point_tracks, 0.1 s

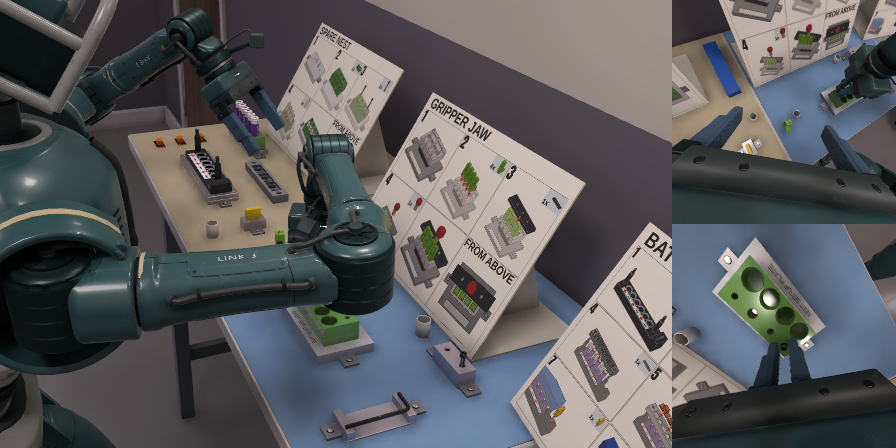R -16 87 1189, -3 88 47, -100 -7 7, 14. L -122 -154 1308, 57 79 21, -29 44 -85, 110. Base. Camera 692, 3 -89 -46
0: (326.1, 209.9, 1.133)
1: (335.5, 279.5, 1.188)
2: (313.5, 277.9, 1.191)
10: (221.4, 74.2, 1.282)
11: (248.9, 146.2, 1.252)
12: (277.2, 120.5, 1.363)
base: (0.000, 0.000, 0.000)

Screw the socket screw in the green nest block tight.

0: (326.0, 209.7, 1.133)
1: (330.8, 279.0, 1.189)
2: (318.1, 278.1, 1.190)
10: (221.4, 74.2, 1.282)
11: (248.9, 146.1, 1.252)
12: (277.3, 120.5, 1.363)
